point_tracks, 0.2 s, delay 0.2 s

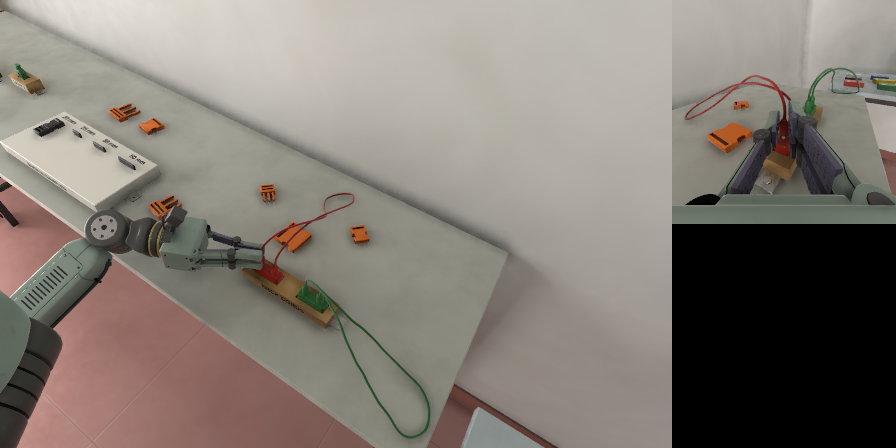R -147 53 683, 99 16 5, -8 75 -66, 11. Base. Camera 627, 7 -65 -75
0: (185.1, 242.3, 0.677)
1: (254.7, 245.9, 0.693)
2: (250.9, 259.6, 0.673)
base: (0.000, 0.000, 0.000)

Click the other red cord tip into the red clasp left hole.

0: (184.8, 244.8, 0.680)
1: (253.5, 250.7, 0.693)
2: (251.0, 259.7, 0.680)
